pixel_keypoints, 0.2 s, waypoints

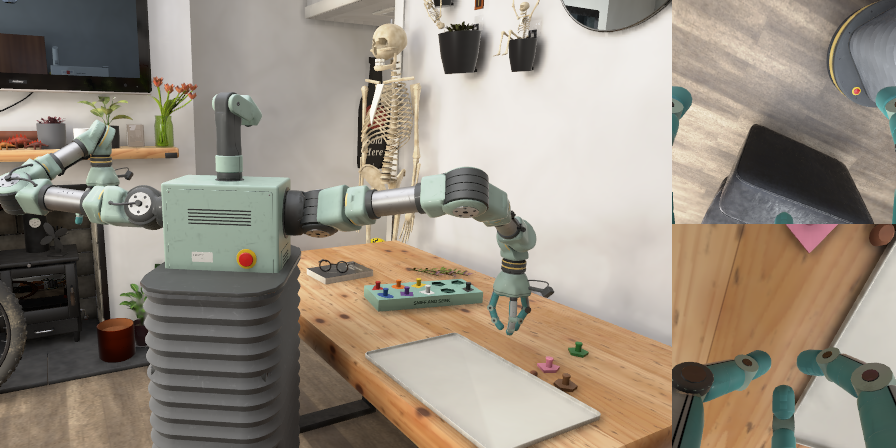R 445 264 1381, -1 98 21, -94 6 -34, 24, tips 0 -20 147, 18 10 147, -18 10 147. L -695 -25 1613, -2 98 20, 100 4 -8, 142, tips 0 82 147, 71 -41 147, -71 -41 147. Base. Camera 609, 2 -98 -21

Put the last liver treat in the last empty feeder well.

R688598453692666454675670452t500500500i500500500m500500500 L267427500 B500500500
